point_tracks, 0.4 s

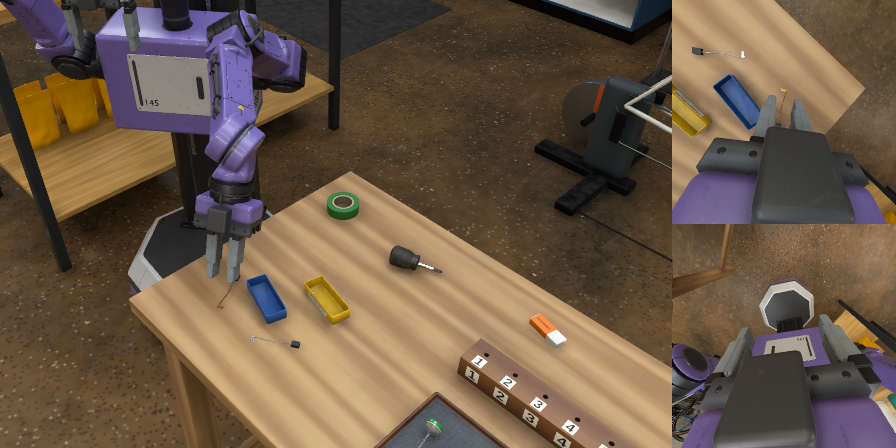R -419 -335 1251, -1 76 65, -99 -8 8, 94. L -181 76 1097, -14 95 29, -95 -21 22, 24. Camera 836, 1 -76 -65
0: (91.4, -25.2, 1.172)
1: (136.2, 42.0, 1.246)
2: (75.9, 38.2, 1.255)
10: (229.1, 198.5, 1.062)
11: (209.8, 267.1, 1.102)
12: (234.9, 273.2, 1.092)

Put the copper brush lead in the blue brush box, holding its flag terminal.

0: (91.4, -25.2, 1.172)
1: (136.2, 41.9, 1.246)
2: (75.9, 38.1, 1.255)
10: (227.2, 206.3, 1.062)
11: (207.7, 274.6, 1.101)
12: (232.8, 280.8, 1.091)
